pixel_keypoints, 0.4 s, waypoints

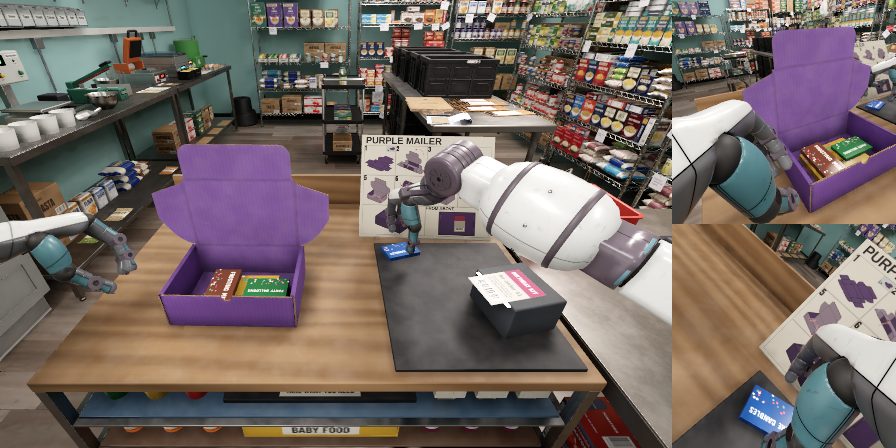R 161 29 820, 0 85 53, -32 -50 80, 48, tips 21 11 153, 21 105 155, 9 54 92. L -383 86 572, 52 70 49, -19 65 -73, 25, tips 21 -35 153, 29 -81 154, 6 -81 155. Base. Head 0 31. Camera 513, 0 -85 -52

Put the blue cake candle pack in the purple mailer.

R567472525569546520555521526t500500500i500500500m500500500 L215501500270590497289556504t500499499i500500500m500500500 B500500500
